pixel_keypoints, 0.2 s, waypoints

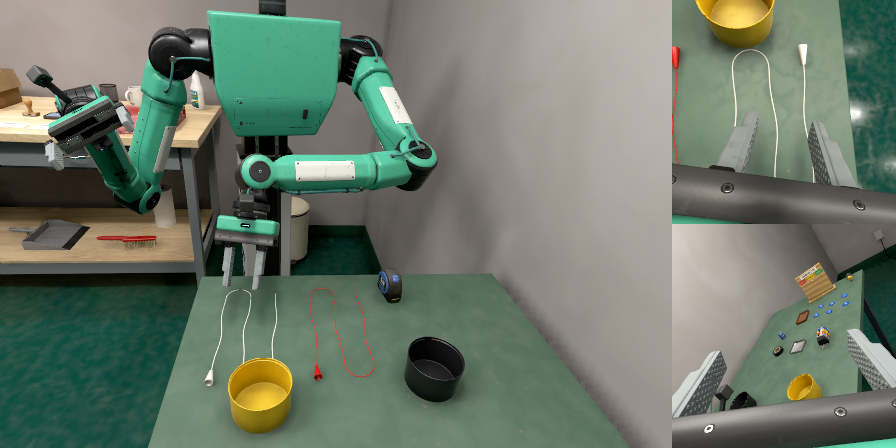R -393 -131 615, 53 50 -69, -80 55 -22, 110. L -180 110 727, -11 99 -6, -99 -11 5, 46. Camera 1396, 7 -88 -47

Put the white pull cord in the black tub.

R252344500294348500219409500 L414518532391604532423610532
